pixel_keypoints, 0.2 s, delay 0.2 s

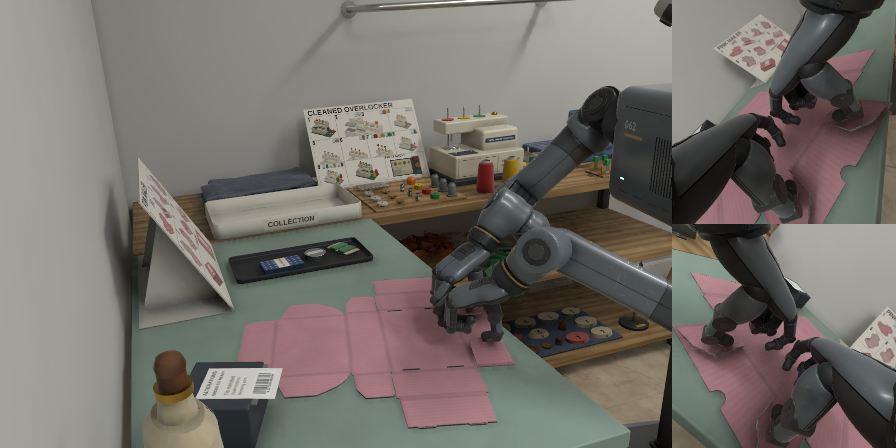R 229 171 1149, -5 95 30, -91 8 -40, 32, tips 17 14 110, 27 80 111, 6 44 75, -13 40 67. L 234 201 1068, -2 93 36, 94 14 -31, 31, tips 18 -14 110, 27 -79 111, 6 -44 75, -13 -40 67. Base. Camera 581, -5 -94 -33

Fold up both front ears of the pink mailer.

R622531498627615499603621496t500499500i500500500m500500500r500500500 L634564492644660491612649494t500501500i501500500m500500500r500500500 B500500500
